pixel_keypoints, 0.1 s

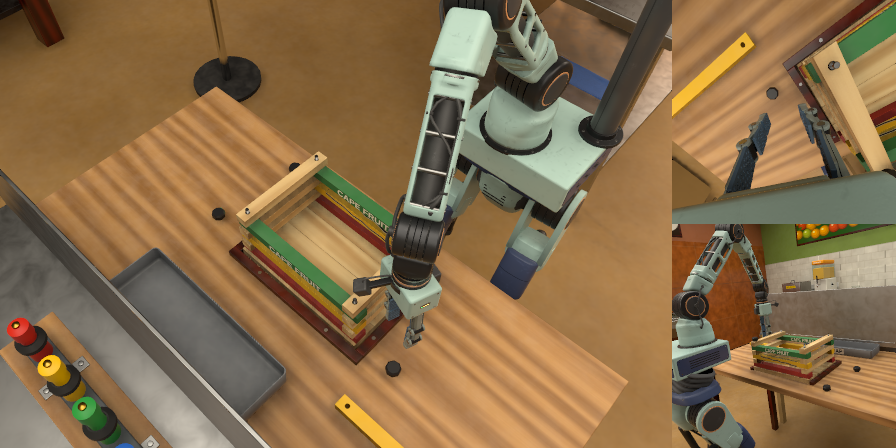R 121 185 1114, 0 59 81, -45 -72 53, 52. Base. Camera 1154, -1 -58 -81

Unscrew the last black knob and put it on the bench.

R575567493570645492568592496 B500500500
